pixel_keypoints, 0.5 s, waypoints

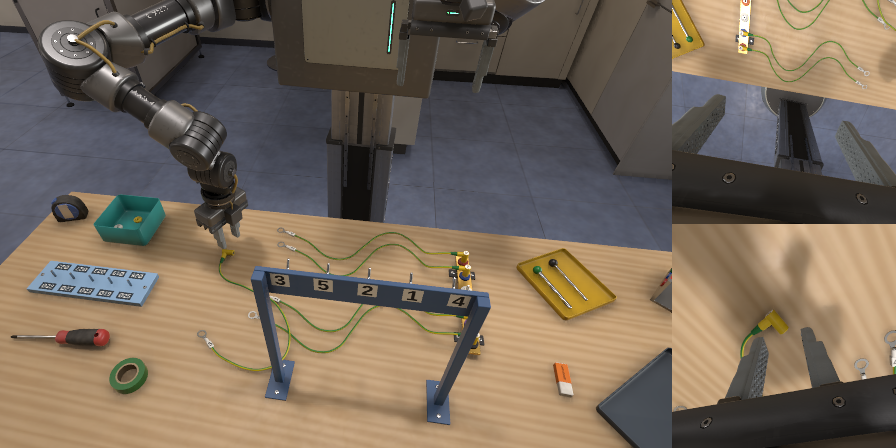R -254 32 932, -4 69 72, 56 -58 59, 34. L 167 -234 640, 0 71 70, -98 -14 13, 110. Camera 736, 0 -71 -70

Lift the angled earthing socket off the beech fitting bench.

R373479487373533507397530477 L617161500
